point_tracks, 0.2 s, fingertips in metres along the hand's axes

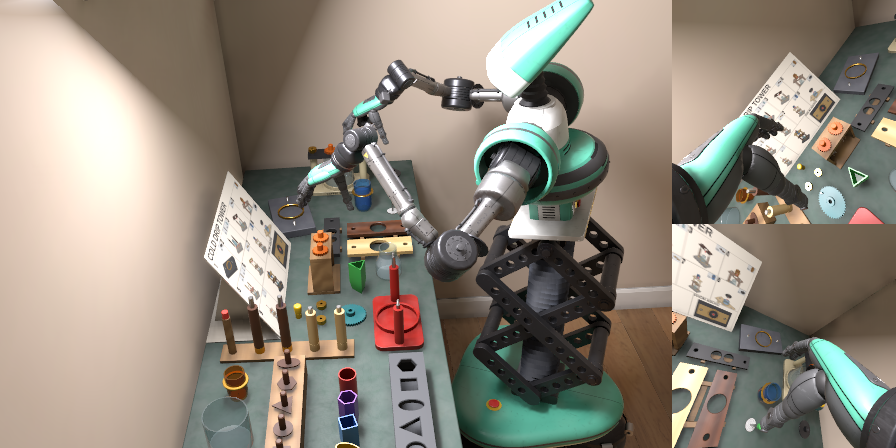R 87 -245 2073, 7 84 54, -94 -12 31, 96, tips 15 -11 124, 23 101 125, 6 104 125, -10 40 66, -21 39 60. L -20 -53 1771, 8 84 54, 91 16 -37, 96, tips 15 12 123, 21 -106 124, 4 -106 125, -12 -107 122, -28 -104 102. Base. Camera 1226, -8 -84 -54
0: (363.0, 99.1, 2.008)
1: (384.7, 139.6, 2.055)
2: (346.1, 136.3, 2.092)
3 thumb: (0.015, -0.011, 0.124)
4 index: (0.023, 0.101, 0.125)
5 middle: (0.006, 0.104, 0.125)
6 ring: (-0.010, 0.040, 0.066)
7 little: (-0.021, 0.039, 0.060)
10: (322.8, 158.3, 1.706)
11: (348.8, 205.1, 1.750)
12: (305.8, 198.1, 1.793)
13 thumb: (0.015, 0.012, 0.123)
14 index: (0.021, -0.106, 0.124)
15 middle: (0.004, -0.106, 0.125)
16 ring: (-0.012, -0.107, 0.122)
17 little: (-0.028, -0.104, 0.102)
base: (0.000, 0.000, 0.000)

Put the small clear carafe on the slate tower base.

0: (367.5, 113.2, 1.986)
1: (386.4, 152.2, 2.042)
2: (353.0, 151.6, 2.061)
3 thumb: (0.015, 0.001, 0.124)
4 index: (0.024, 0.088, 0.126)
5 middle: (0.006, 0.092, 0.125)
10: (322.7, 158.2, 1.706)
11: (348.6, 204.9, 1.749)
12: (305.6, 198.0, 1.793)
